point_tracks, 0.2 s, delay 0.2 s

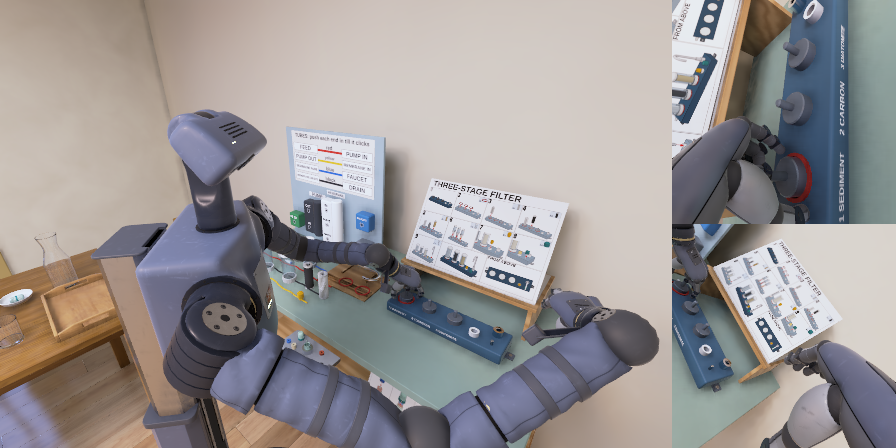R 442 213 662, 28 68 68, 10 -72 68, 96, tips 15 -12 123, 21 106 124, 4 106 125, -13 107 122, -28 104 102. L 238 242 1120, 5 71 71, -100 1 6, 43, tips 15 -7 124, 15 -87 126, 6 -43 72, -10 -40 65, -21 -39 59. Base. Camera 742, -3 -91 -41
0: (569.0, 298.1, 0.581)
1: (568.1, 359.0, 0.622)
2: (547.4, 303.8, 0.702)
3: (0.015, -0.012, 0.123)
4: (0.021, 0.106, 0.124)
5: (0.004, 0.106, 0.125)
6: (-0.013, 0.107, 0.122)
7: (-0.028, 0.104, 0.102)
10: (409.5, 273.4, 1.036)
11: (396.2, 294.7, 1.122)
12: (414.9, 294.8, 1.118)
13: (0.015, -0.007, 0.124)
14: (0.015, -0.087, 0.126)
15: (0.006, -0.043, 0.072)
16: (-0.010, -0.040, 0.065)
17: (-0.021, -0.039, 0.059)
base: (0.000, 0.000, 0.000)

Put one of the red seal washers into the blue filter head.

0: (569.0, 298.1, 0.581)
1: (568.1, 359.0, 0.623)
2: (547.5, 303.9, 0.702)
10: (409.6, 269.6, 1.031)
11: (396.1, 291.4, 1.118)
12: (415.0, 291.4, 1.114)
13: (0.015, -0.008, 0.124)
14: (0.015, -0.086, 0.126)
15: (0.006, -0.044, 0.076)
16: (-0.010, -0.041, 0.065)
17: (-0.022, -0.040, 0.059)
